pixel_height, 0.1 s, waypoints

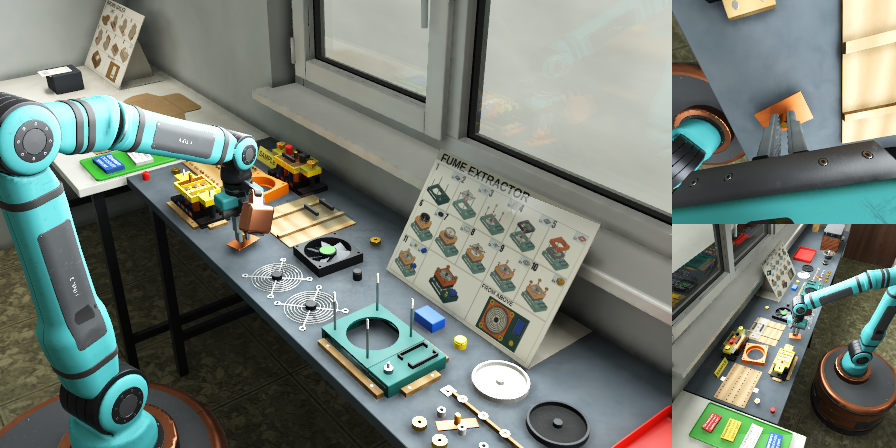R -243 862 1467, 0 100 0, 81 0 58, 10. Base. Camera 894, -1 49 87, 100 2 0

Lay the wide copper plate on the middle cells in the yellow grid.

R230205092499501500490 B500500500
